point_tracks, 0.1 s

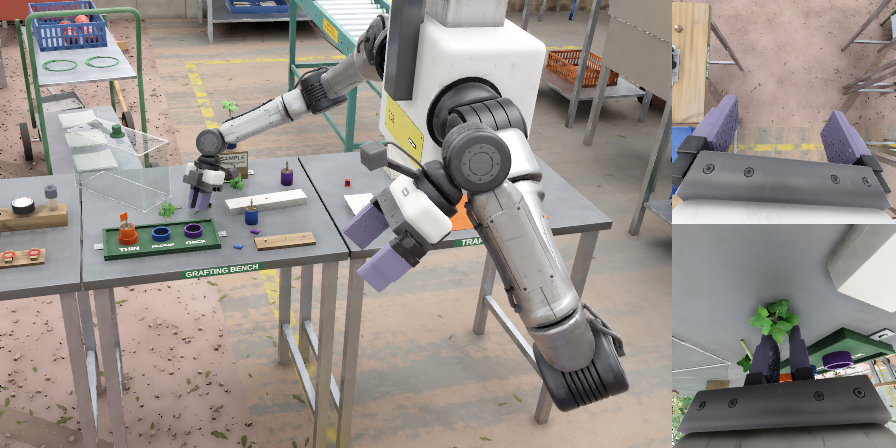R -368 -51 2007, -25 95 19, 84 31 -44, 14. L 37 36 912, -72 66 21, -15 -45 88, 94. Camera 1020, 5 -86 -51
0: (206.9, 160.5, 1.984)
1: (192.1, 202.0, 2.014)
2: (201.8, 205.8, 1.999)
10: (440.1, 186.4, 0.887)
11: (357.3, 231.2, 0.963)
12: (375.2, 276.7, 0.862)

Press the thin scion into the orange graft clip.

0: (207.1, 161.7, 1.986)
1: (192.3, 203.1, 2.016)
2: (202.1, 207.0, 2.001)
10: (440.0, 186.4, 0.887)
11: (357.3, 231.2, 0.963)
12: (375.0, 276.7, 0.862)
